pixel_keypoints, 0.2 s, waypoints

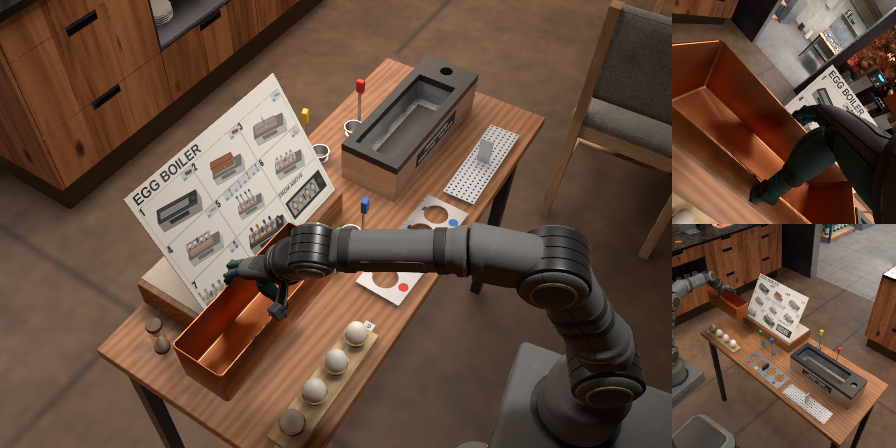R -125 120 1082, 1 64 77, -83 -42 36, 81, tips 13 -11 102, 18 96 99, 4 96 101. Base. Camera 1180, -1 -64 -77

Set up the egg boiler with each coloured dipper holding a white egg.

R416538500446626501400586499t499519503i500488504m500490501 B496382468
